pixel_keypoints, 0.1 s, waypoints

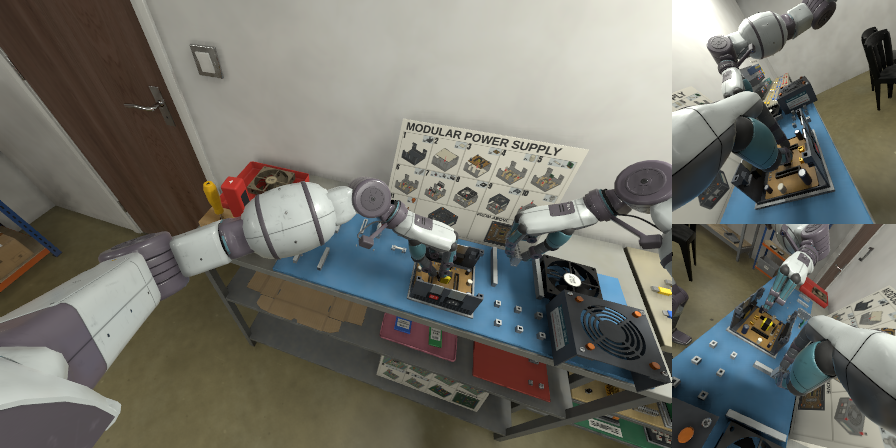R 439 70 692, -1 66 75, -95 -25 21, 0, tips 22 45 153, 24 75 154, 9 56 78. L 240 108 682, 33 74 59, -92 10 38, 0, tips 21 -45 153, 25 -67 156, 9 -56 79. Base. Head 14 48. Camera 1517, 0 -67 -75

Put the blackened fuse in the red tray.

R709491501685544500676541500t500507498i501491497m500500500 L562493524566549523577549520t501493498i501508498m500500500 B500500500
